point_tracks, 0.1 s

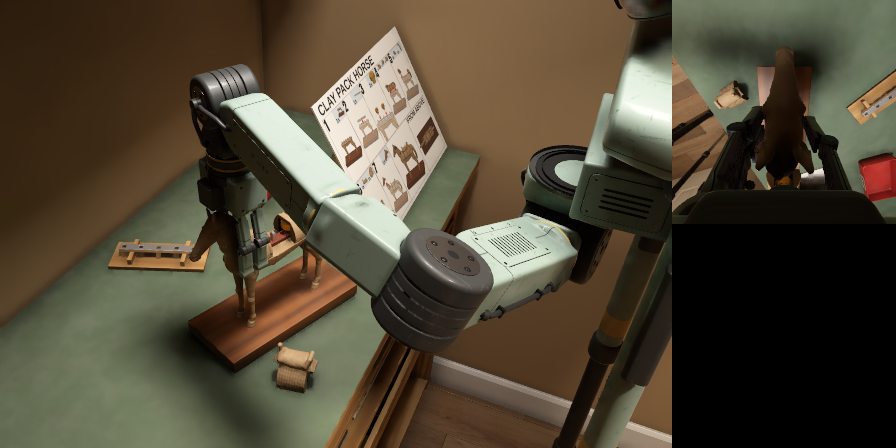R -141 39 975, -2 80 60, -69 -45 57, 51. Base. Camera 792, 2 -80 -60
0: (232.2, 180.6, 0.902)
1: (253.4, 261.3, 0.954)
2: (223.7, 238.4, 0.995)
base: (0.000, 0.000, 0.000)

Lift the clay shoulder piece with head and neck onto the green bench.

0: (231.9, 178.7, 0.901)
1: (251.4, 258.1, 0.955)
2: (225.3, 238.2, 0.991)
